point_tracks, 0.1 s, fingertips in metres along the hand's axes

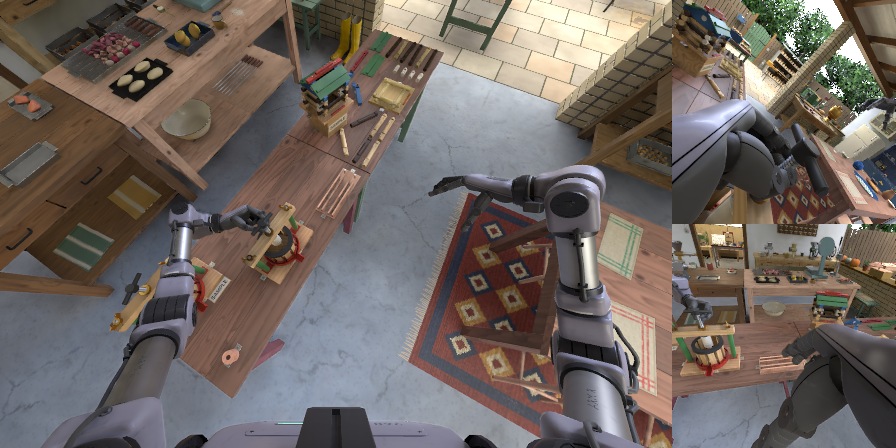R 292 -38 576, -42 55 72, -51 -80 31, 96, tips 15 -12 123, 26 105 124, 5 106 125, -16 106 122, -40 102 103. L -241 8 748, 88 48 1, -45 83 -33, 8, tips 14 -35 124, 21 -58 125, 5 -58 125, -12 -43 55, -28 -40 51. Base. Head 0 69. Camera 981, 0 -36 -93
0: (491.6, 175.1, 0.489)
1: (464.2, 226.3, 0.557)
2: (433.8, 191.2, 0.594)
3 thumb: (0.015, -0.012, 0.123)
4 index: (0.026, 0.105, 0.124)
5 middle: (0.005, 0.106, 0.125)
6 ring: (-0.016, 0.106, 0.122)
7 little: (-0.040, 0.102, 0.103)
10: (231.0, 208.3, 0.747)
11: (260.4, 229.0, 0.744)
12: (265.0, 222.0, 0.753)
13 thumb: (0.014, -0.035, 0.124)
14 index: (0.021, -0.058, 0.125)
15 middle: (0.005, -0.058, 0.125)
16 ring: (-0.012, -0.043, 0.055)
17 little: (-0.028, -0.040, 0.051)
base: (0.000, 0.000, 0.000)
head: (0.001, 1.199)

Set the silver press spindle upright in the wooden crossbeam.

0: (491.5, 175.1, 0.489)
1: (464.1, 226.3, 0.557)
2: (433.7, 191.2, 0.594)
10: (230.8, 208.1, 0.746)
11: (260.9, 227.9, 0.743)
12: (264.2, 222.9, 0.750)
13 thumb: (0.016, -0.043, 0.121)
14 index: (0.021, -0.053, 0.123)
15 middle: (0.005, -0.054, 0.123)
17 little: (-0.028, -0.041, 0.051)
